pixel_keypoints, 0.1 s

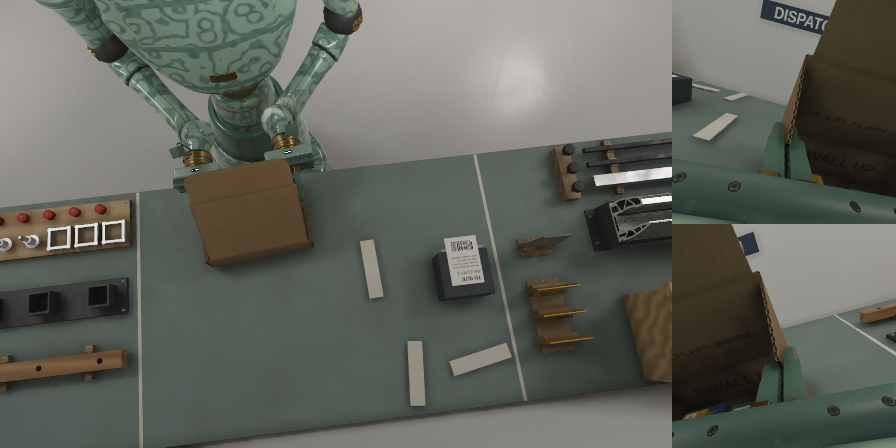R -315 -19 1087, 14 95 -26, -99 15 2, 2. L -89 -64 1092, 24 93 -27, -97 22 -9, 2. Base. Camera 1160, 0 -25 -97

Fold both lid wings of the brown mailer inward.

R362416499368486499361488499 L451391501460459502466457501 B500500500
